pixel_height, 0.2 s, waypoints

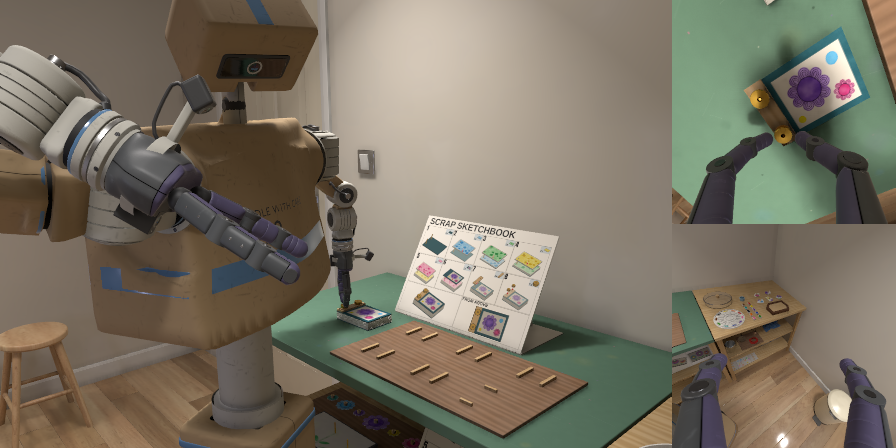R -42 115 448, 85 53 -6, 2 -14 -99, 126, tips 0 -74 146, 0 74 147. L 5 540 1573, 0 100 0, 19 0 -98, 25, tips 0 21 146, 0 -20 147. Base. Camera 597, -1 20 98, 100 3 0

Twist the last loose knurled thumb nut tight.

R286254482500500500500 L344299055500500500490t500495501i500506500
